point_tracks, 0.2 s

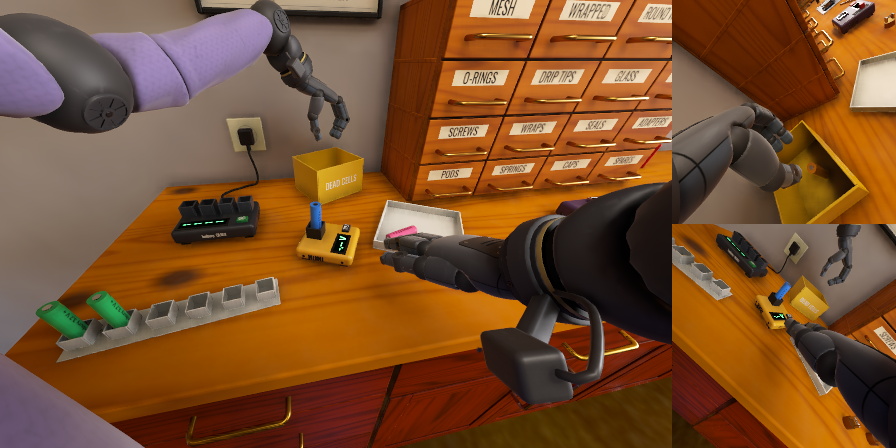R 107 90 252, -1 78 62, -28 -60 75, 26, tips 52 88 64, 26 130 85, 7 130 85. L -20 -208 511, 0 81 59, -84 32 -44, 29, tips 17 -18 106, 26 -62 107, 7 -62 107. Camera 286, 0 -81 -58
0: (472.5, 218.2, 0.177)
1: (443.8, 322.5, 0.234)
2: (419.0, 286.8, 0.269)
3: (0.052, 0.088, 0.064)
4: (0.026, 0.130, 0.085)
5: (0.007, 0.130, 0.085)
10: (324.6, 68.0, 0.440)
11: (316.6, 133.5, 0.500)
12: (335.0, 130.5, 0.522)
13: (0.017, -0.018, 0.106)
14: (0.026, -0.062, 0.107)
15: (0.007, -0.062, 0.107)

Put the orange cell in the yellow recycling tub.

0: (472.6, 218.4, 0.177)
1: (443.5, 322.4, 0.234)
2: (419.1, 287.1, 0.268)
3: (0.051, 0.088, 0.064)
4: (0.026, 0.130, 0.084)
5: (0.007, 0.130, 0.084)
10: (322.5, 55.6, 0.421)
11: (314.6, 125.3, 0.481)
12: (333.6, 122.6, 0.502)
14: (0.026, -0.062, 0.106)
15: (0.007, -0.062, 0.106)
